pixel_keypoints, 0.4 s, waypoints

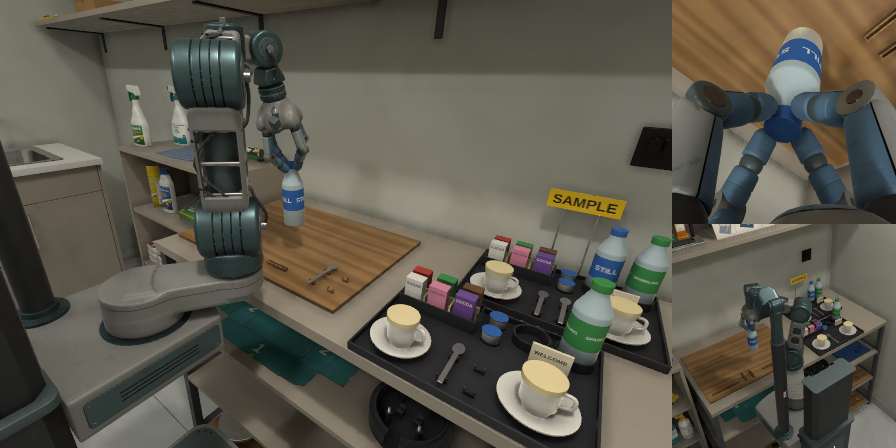R -113 -154 863, 16 80 57, -76 -27 59, 23, tips 0 -21 157, 21 0 157, 0 21 157, -23 0 157. Base. Camera 1319, 3 -92 -39

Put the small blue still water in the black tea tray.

R482338372499420375492417372t500520489i471500482m500473483r529500483 B500500500
